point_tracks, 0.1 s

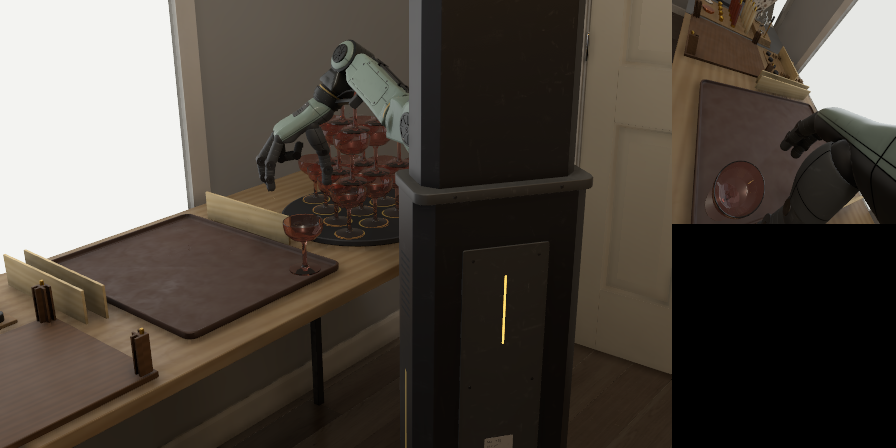R -77 -91 1764, 3 93 36, -99 8 -13, 96, tips 19 -1 149, 31 113 150, 8 114 150, -13 49 79. Camera 1509, -3 -94 -35
0: (294.5, 121.1, 1.721)
1: (325.3, 176.2, 1.771)
2: (269.1, 180.5, 1.756)
3: (0.019, -0.001, 0.149)
4: (0.031, 0.113, 0.150)
5: (0.008, 0.114, 0.150)
6: (-0.013, 0.049, 0.079)

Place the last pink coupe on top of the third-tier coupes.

0: (298.2, 141.4, 1.714)
1: (328.9, 195.7, 1.766)
2: (272.8, 201.0, 1.747)
3: (0.020, -0.001, 0.149)
4: (0.030, 0.113, 0.150)
